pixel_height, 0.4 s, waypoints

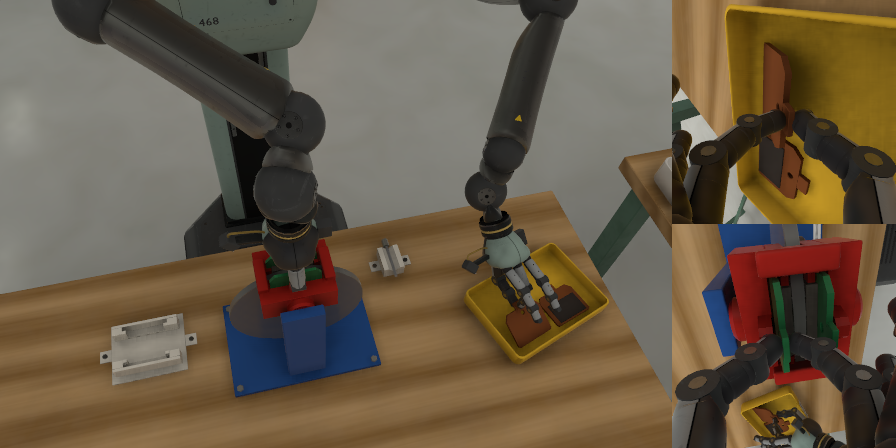R -55 784 464, -1 99 12, -22 -12 97, 1, tips 0 -9 144, 23 78 145, 0 10 147, -23 78 145. L 370 1027 538, 34 72 -60, -37 69 62, 2, tips 0 14 146, 23 -78 145, 0 -6 146, -23 -78 145. Base. Camera 1078, 1 82 57, 100 -1 0

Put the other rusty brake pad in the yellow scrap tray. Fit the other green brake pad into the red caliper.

R293268293500500500513t500490501i500509495m500507498r500509495 L517300051500500500514t500507499i500490495m500489500r500490495 B500500500
